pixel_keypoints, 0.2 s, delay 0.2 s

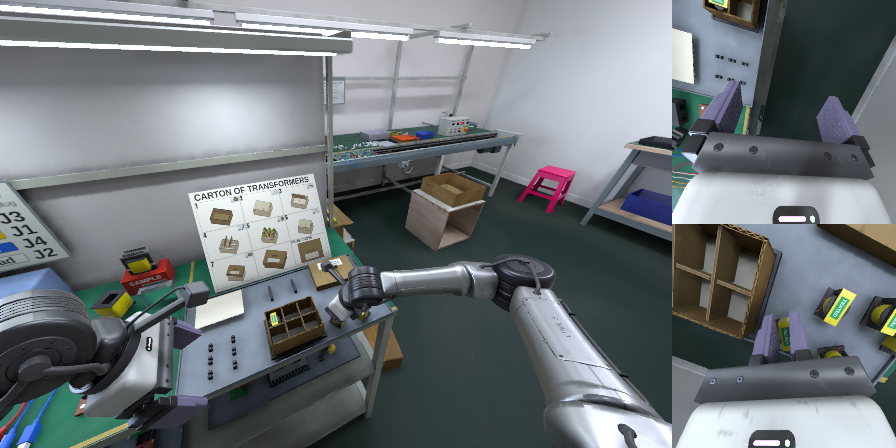R -4 241 630, -40 57 72, 59 -44 68, 16. L -217 212 325, 33 62 71, 49 53 -69, 94. Base. Camera 610, 0 -83 -55

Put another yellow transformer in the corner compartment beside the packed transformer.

R517598484495626491500616482 B500500500
